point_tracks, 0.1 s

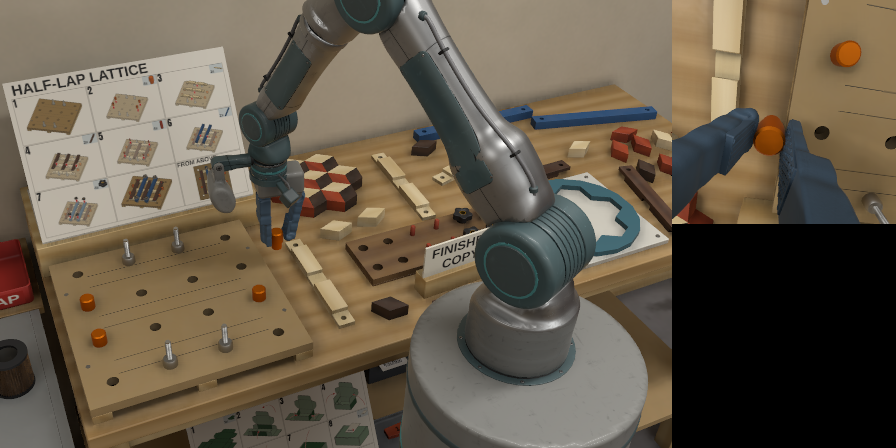R -122 23 1572, -3 80 60, -96 15 -25, 24. Base. Camera 1077, 2 -80 -60
0: (268.3, 181.8, 1.500)
1: (280.6, 233.6, 1.577)
2: (257.7, 237.2, 1.566)
base: (0.000, 0.000, 0.000)

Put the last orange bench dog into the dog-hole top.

0: (240.5, 190.8, 1.500)
1: (251.5, 241.9, 1.578)
2: (231.7, 246.2, 1.565)
